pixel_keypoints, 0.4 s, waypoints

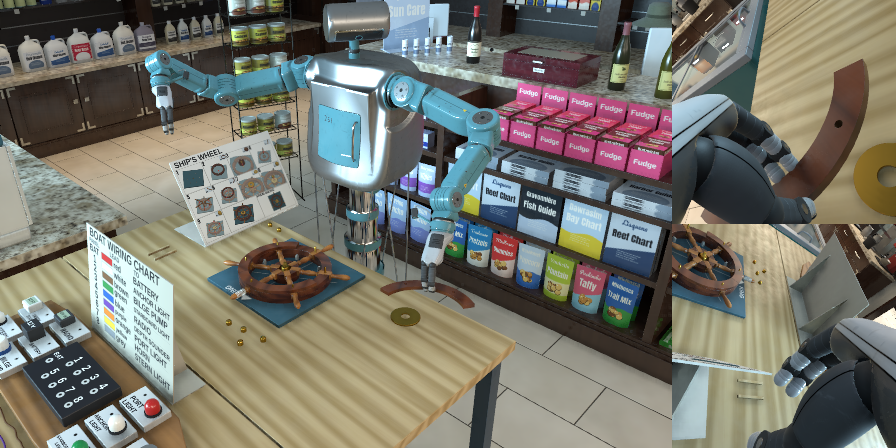R -557 -325 2017, 3 88 47, 18 46 -87, 45, tips 15 17 125, 21 77 125, 4 77 125. L 244 154 1560, 3 89 46, 33 -44 83, 26, tips 16 -25 124, 20 -65 125, 3 -66 125. Base. Camera 991, -3 -88 -47

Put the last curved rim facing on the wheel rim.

R329303500t500500500 L548517524552573517544580529t501481495i500512496m500508497 B500500500
